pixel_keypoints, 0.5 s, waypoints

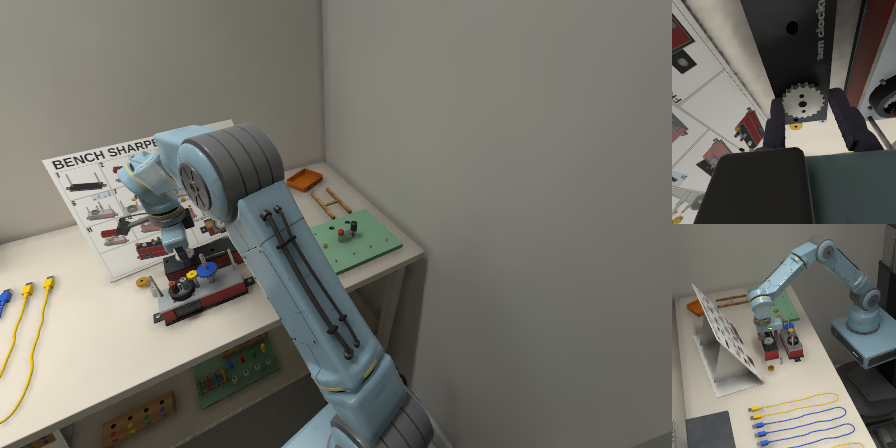R -367 57 682, -1 77 64, 49 56 -67, 44. Base. Camera 549, 0 -77 -64

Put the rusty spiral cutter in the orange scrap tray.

R326466491343516492347540492 B500500500
